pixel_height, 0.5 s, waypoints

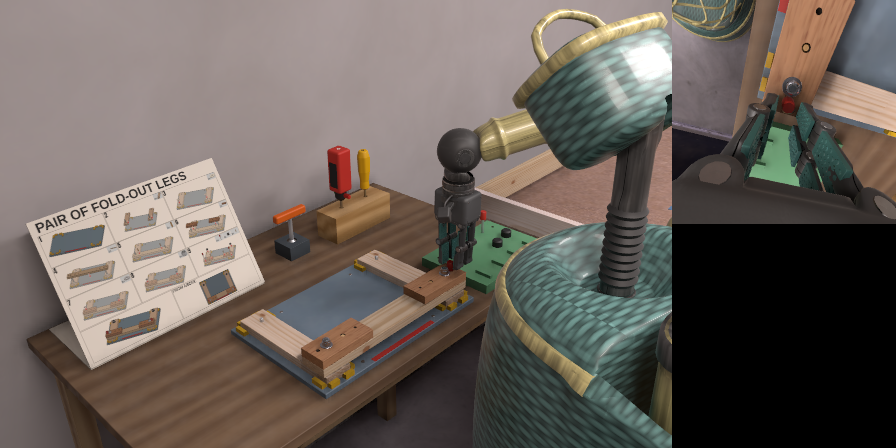R 207 762 1310, -1 100 0, -69 -1 73, 25. Camera 862, -2 46 89, 100 5 0

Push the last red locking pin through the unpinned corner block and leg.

R459236131500512500500
